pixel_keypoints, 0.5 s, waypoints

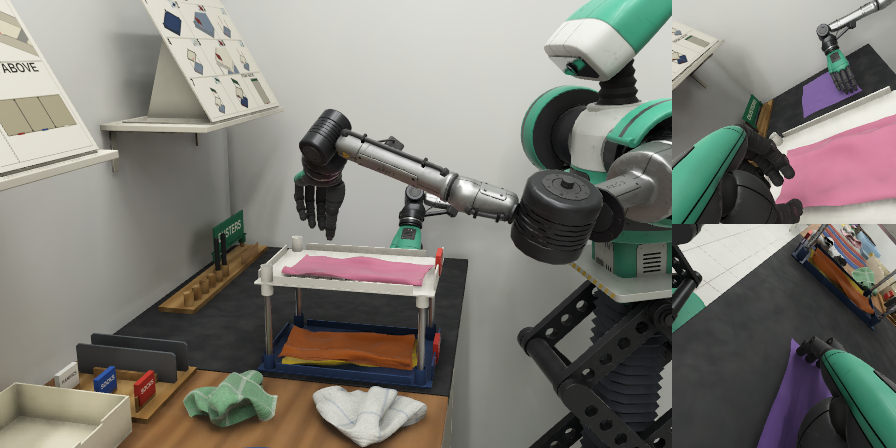R 189 144 1689, -1 97 24, -25 23 -94, 96, tips 14 -37 105, 21 130 107, 4 130 108, -13 131 104, -31 125 83. L -11 5 1133, -1 90 44, 10 44 -89, 21, tips 15 -29 124, 21 -64 125, 4 -65 125, -13 -65 122, -28 -67 109. Base. Camera 556, 0 -97 -25

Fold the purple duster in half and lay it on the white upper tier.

R596523488597583488592604487t506502501i500500500m506496504r500500500l500498502 L493403500493510502491496498t500500500i500499500m500499500r500499500l500499500 B500500500
